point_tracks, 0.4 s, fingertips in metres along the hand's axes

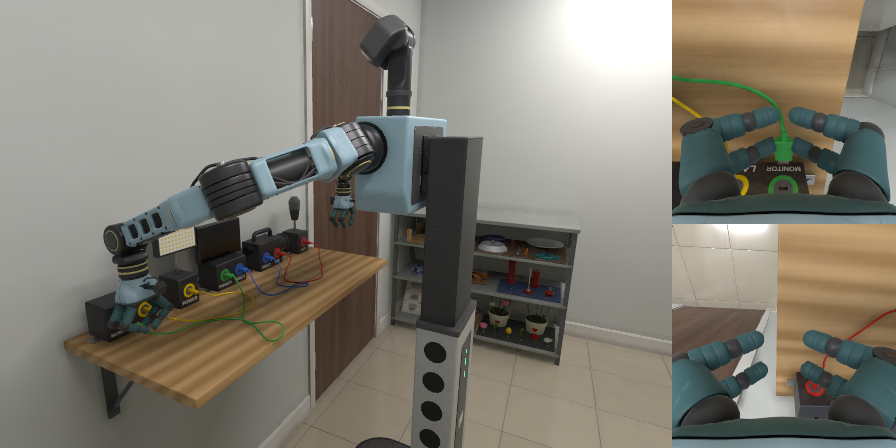R 28 17 1578, 0 97 23, -43 21 -88, 33, tips 19 -25 109, 19 25 110, -19 25 110, -19 -25 109. L -424 244 891, 10 98 17, -48 20 -85, 7, tips 19 12 109, 19 -12 109, -19 -14 110, -19 14 110. Base. Camera 472, 0 -97 -22
0: (342.2, 197.4, 1.550)
1: (344.9, 226.0, 1.601)
2: (339.3, 228.9, 1.554)
3 thumb: (0.019, -0.025, 0.109)
4 index: (0.019, 0.025, 0.110)
5 middle: (-0.019, 0.025, 0.110)
6 ring: (-0.019, -0.025, 0.109)
10: (134.7, 281.2, 0.871)
11: (139.4, 335.2, 0.880)
12: (150.3, 329.9, 0.903)
13 thumb: (0.019, 0.012, 0.109)
14 index: (0.019, -0.012, 0.109)
15 middle: (-0.019, -0.014, 0.110)
16 ring: (-0.019, 0.014, 0.110)
base: (0.000, 0.000, 0.000)

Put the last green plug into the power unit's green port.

0: (342.2, 197.4, 1.550)
1: (344.9, 225.9, 1.601)
2: (339.4, 228.9, 1.554)
6 ring: (-0.019, -0.024, 0.109)
10: (129.8, 279.5, 0.880)
11: (131.1, 332.1, 0.895)
12: (142.0, 327.0, 0.918)
14 index: (0.019, -0.013, 0.109)
15 middle: (-0.019, 0.008, 0.089)
16 ring: (-0.019, -0.010, 0.088)
